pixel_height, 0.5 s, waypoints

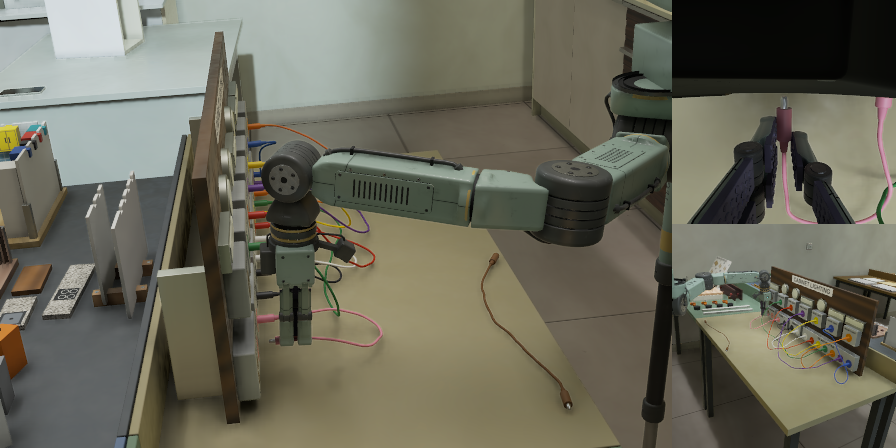R -103 650 1088, -7 100 0, -10 0 99, 11. Base. Camera 723, -3 41 91, 100 7 0

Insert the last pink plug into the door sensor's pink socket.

R292335064500500500489 B500500500
